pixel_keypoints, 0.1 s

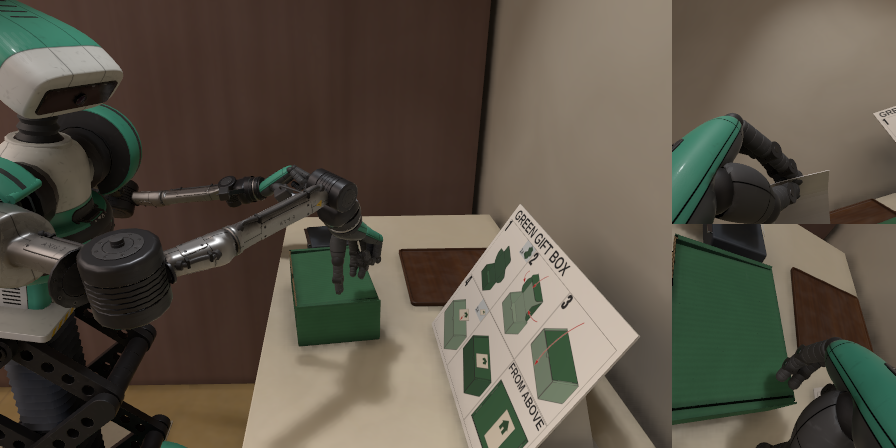R 24 100 989, -2 95 32, 45 -28 85, 61, tips 15 9 125, 24 84 126, 7 85 125, -10 40 66, -22 39 59. L -56 -65 1280, 83 52 -17, -47 84 26, 0, tips 16 -42 124, 24 -51 126, 9 -52 124, -10 -43 56, -22 -41 51. Base. Camera 626, -1 -92 -39

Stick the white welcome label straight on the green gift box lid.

R514487500503591502520569497t500500500i500500500m500500500r500500500l500499501 L434428465476468464479457464t503472485i495516492m496512492r500500500l501501501 B500500500
